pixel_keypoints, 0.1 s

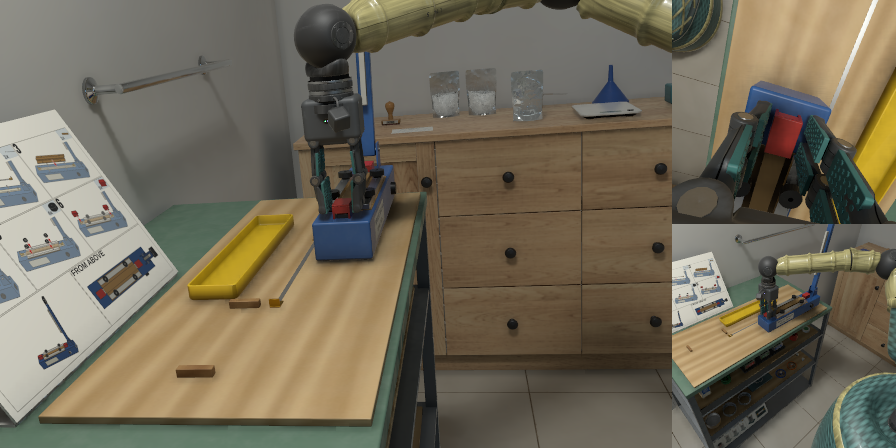R 8 -39 1047, 10 96 28, -98 5 19, 36. Base. Camera 353, -10 -96 -28

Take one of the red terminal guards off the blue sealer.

R496337499517457501493459498 B500500500
